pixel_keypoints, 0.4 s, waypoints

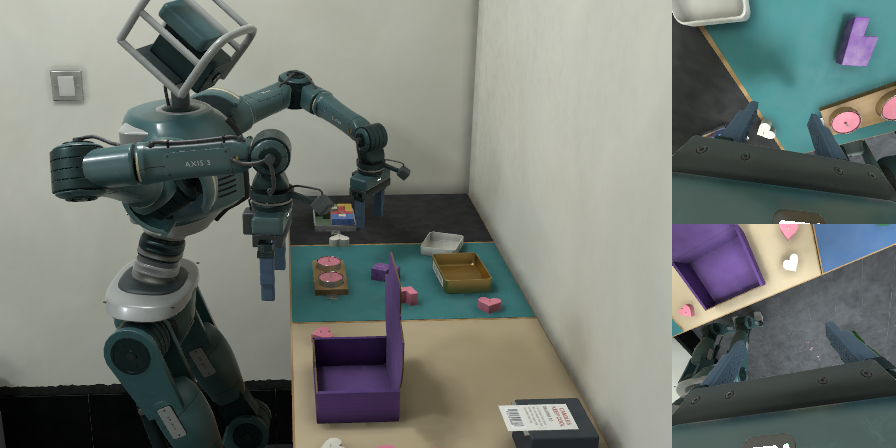R -100 85 1540, 0 94 35, -9 35 -93, 110. L 82 -16 2352, -1 90 44, -58 35 -74, 70. Base. Camera 929, 0 -93 -36

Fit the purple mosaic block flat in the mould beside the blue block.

R436473500 L543435476524508485560504463 B500500500
